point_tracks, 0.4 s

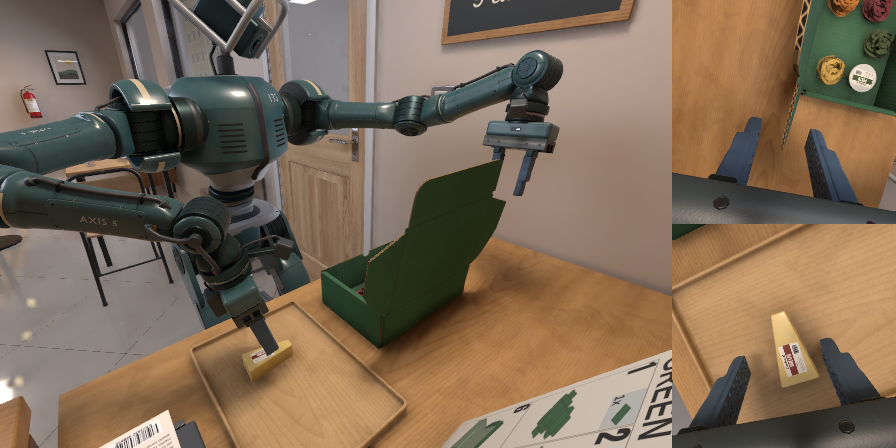R -119 174 512, 26 83 50, 47 34 -82, 64. L 331 -72 613, -14 96 24, -62 -28 73, 41. Base. Camera 1235, -2 -92 -40
0: (230.9, 274.7, 0.452)
1: (255.5, 314.5, 0.546)
2: (269.9, 346.5, 0.478)
10: (522.1, 122.5, 0.584)
11: (489.2, 183.3, 0.635)
12: (520.7, 189.2, 0.591)
base: (0.000, 0.000, 0.000)

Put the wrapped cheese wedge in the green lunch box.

0: (227.5, 278.1, 0.447)
1: (251.4, 317.9, 0.541)
2: (268.3, 349.3, 0.475)
10: (522.1, 122.5, 0.584)
11: (489.3, 183.3, 0.635)
12: (520.8, 189.2, 0.591)
